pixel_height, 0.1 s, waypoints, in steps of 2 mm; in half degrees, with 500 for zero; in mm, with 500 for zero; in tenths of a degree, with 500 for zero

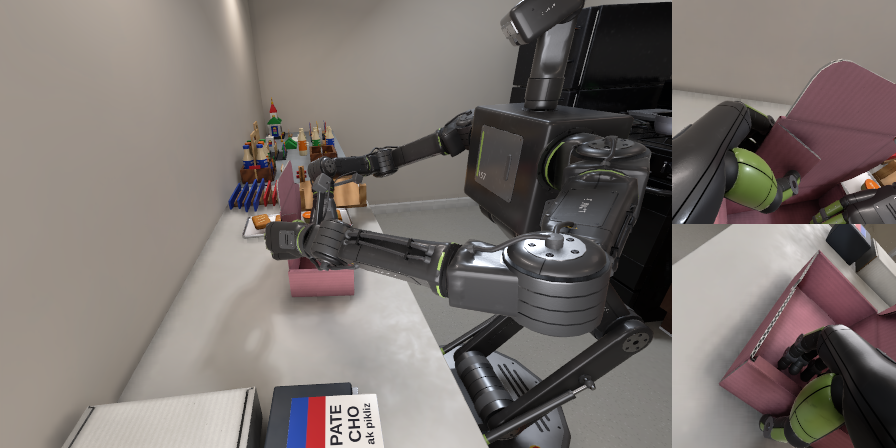R -35 456 789, -1 100 -1, 5 -1 -100, 52, tips 15 13 124, 21 80 125, 4 82 125, -13 81 122, -28 83 109. L -117 319 637, 1 40 92, 100 1 -2, 16, tips 16 -34 122, 21 -64 124, 4 -66 124, -13 -68 121, -28 -66 109. Base. Camera 1312, -2 44 90, 100 5 0

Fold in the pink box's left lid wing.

R332248423503500499486t500503501i500496500m500499501r500500500l500499500 L288228497500500500498t500501501i500503500m500501500r500501500l500503500 B500500500
